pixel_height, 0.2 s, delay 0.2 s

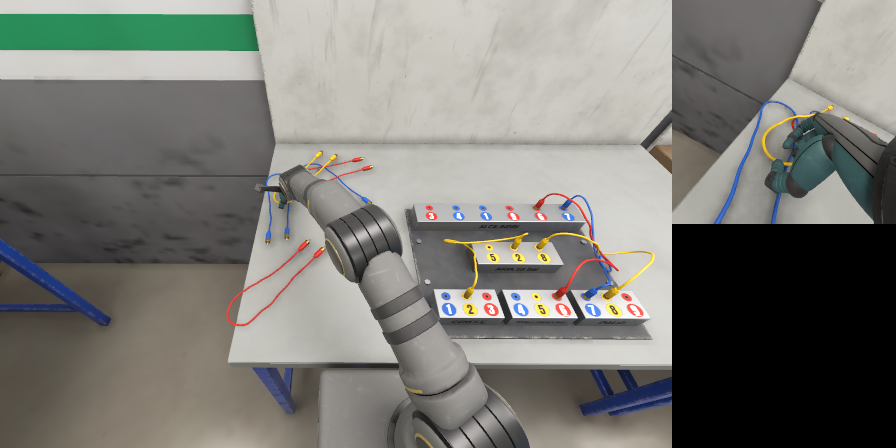R -153 634 618, -34 94 3, 9 0 100, 11, tips 15 23 90, 15 56 91, 5 37 62. Base. Head 0 50. Camera 651, 0 77 64, 100 0 0

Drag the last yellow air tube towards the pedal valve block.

R282205000500500500493t500505500i501495500m501500500
